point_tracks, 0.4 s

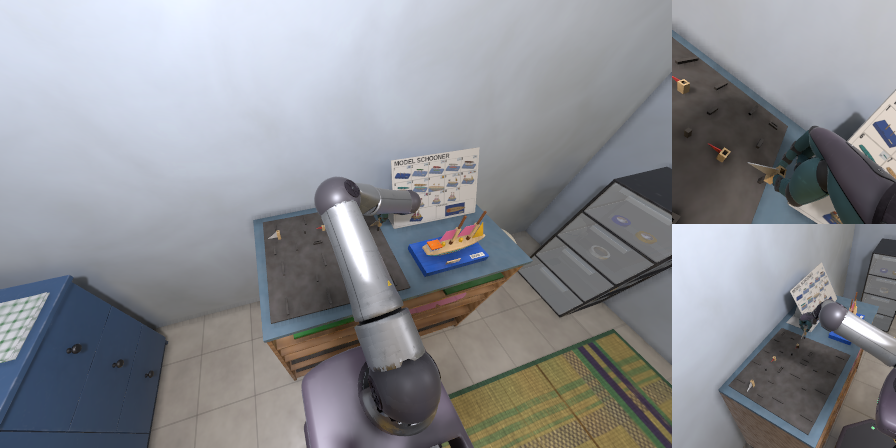R 188 -23 996, -2 63 77, -26 -75 61, 1, tips 15 35 124, 16 57 125, 7 44 67, -10 40 60, -21 40 54. Base. Head -16 47. Camera 812, 0 -67 -74
0: (384.8, 197.2, 0.903)
1: (380.6, 219.4, 0.990)
2: (378.8, 215.8, 1.003)
3: (0.015, 0.035, 0.124)
4: (0.016, 0.057, 0.125)
5: (0.007, 0.044, 0.067)
6: (-0.010, 0.040, 0.060)
7: (-0.021, 0.040, 0.054)
base: (0.000, 0.000, 0.000)
head: (-0.278, 0.826)

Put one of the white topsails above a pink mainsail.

0: (406.2, 190.0, 0.837)
1: (399.9, 214.4, 0.923)
2: (397.7, 210.8, 0.936)
3: (0.017, 0.049, 0.119)
4: (0.018, 0.042, 0.119)
5: (0.007, 0.044, 0.064)
6: (-0.010, 0.041, 0.058)
7: (-0.021, 0.041, 0.052)
